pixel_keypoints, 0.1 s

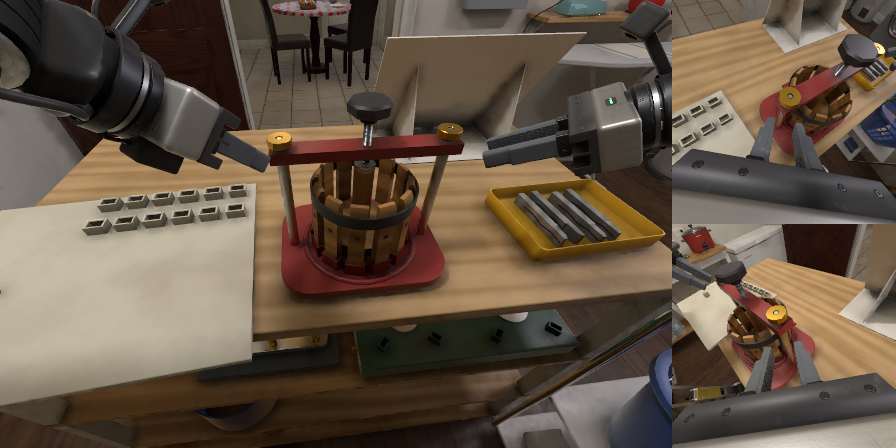R 206 -94 362, -74 9 67, 49 -61 62, 29. L -102 -79 325, 41 14 90, 80 42 -43, 26. Base. Head 5 44. Camera 387, 0 -72 -70

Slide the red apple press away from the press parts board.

R776374555649426545654401542 L317356571429431550403412547 E501500
